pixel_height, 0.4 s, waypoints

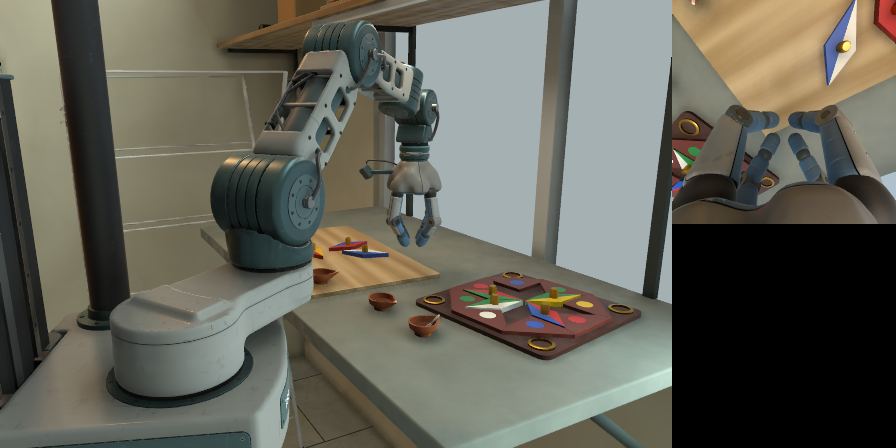R 154 293 1092, 0 100 0, 78 0 63, 25, tips 0 -22 157, 21 0 157, 0 22 158, -21 0 157. Base. Camera 368, 0 23 97, 100 2 0

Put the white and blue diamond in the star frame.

R365228070500515499501t500499500i500500501m500500500r500500500 B500500500
